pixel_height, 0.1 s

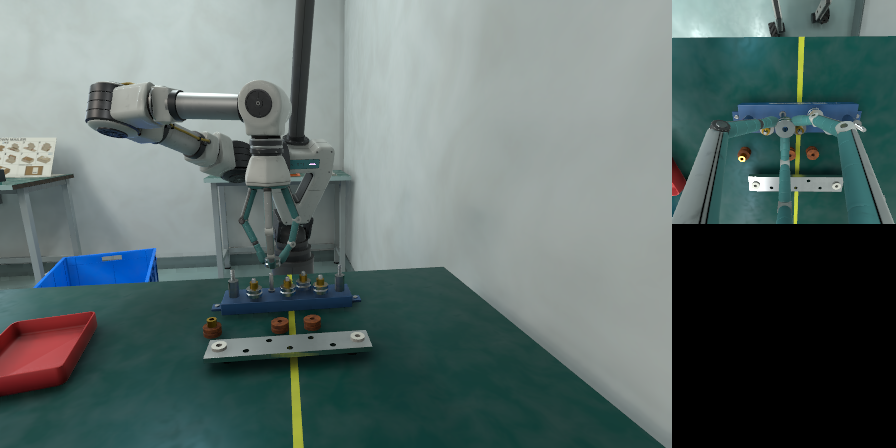R -127 237 681, 0 100 0, 93 0 -38, 24, tips 0 -16 199, 16 10 199, -16 11 199. Base. Camera 329, 0 24 97, 100 0 0

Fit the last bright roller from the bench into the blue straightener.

R270262083500499500485t500511496i487493496m514492495 B500500500
